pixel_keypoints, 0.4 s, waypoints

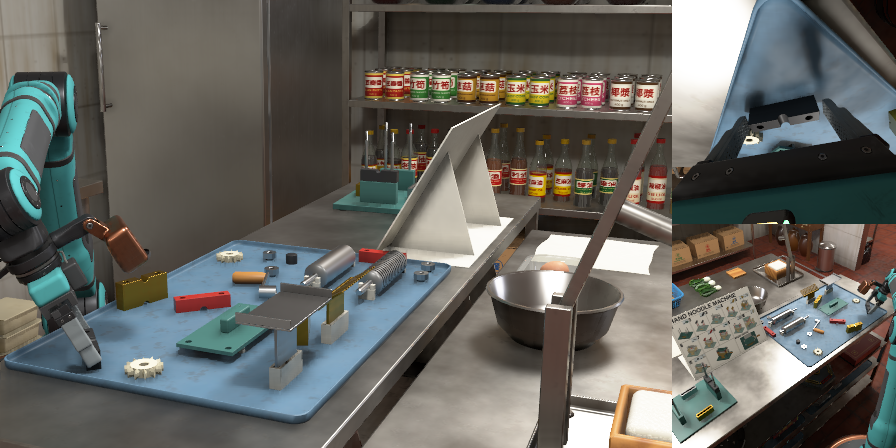R -349 165 1248, 39 84 37, -37 -23 90, 102. Base. Camera 495, 0 -97 -25

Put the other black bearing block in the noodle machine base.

R208569500256693508247656492 B500500500
